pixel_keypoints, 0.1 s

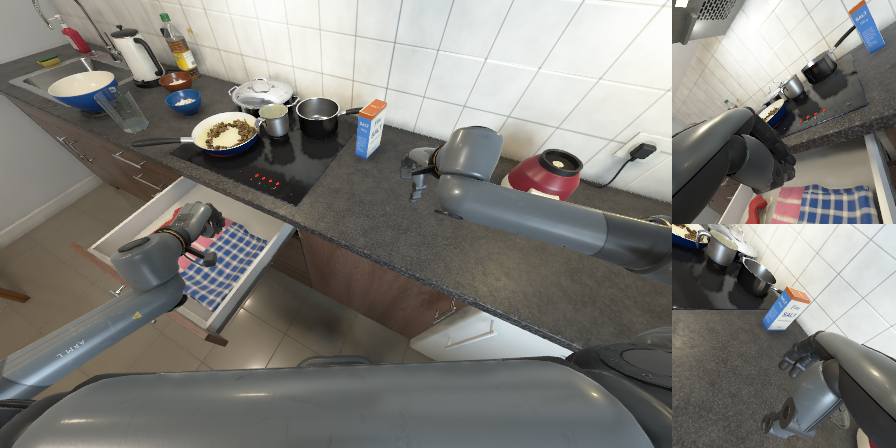R 185 -97 568, 0 51 86, -3 -86 51, 60, tips 17 8 124, 27 85 125, 6 85 125, -16 86 121. L -310 4 600, -1 22 98, 2 98 -22, 0, tips 17 -40 123, 24 -52 124, 6 -50 125, -13 -51 121. Base. Head -2 55. Camera 1490, 0 -57 -82

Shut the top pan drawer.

R589383500576458503570425497t500500500i500500500m500500500r500500500 L354483500t500498499i500502499m500500500r500500500 B500500500
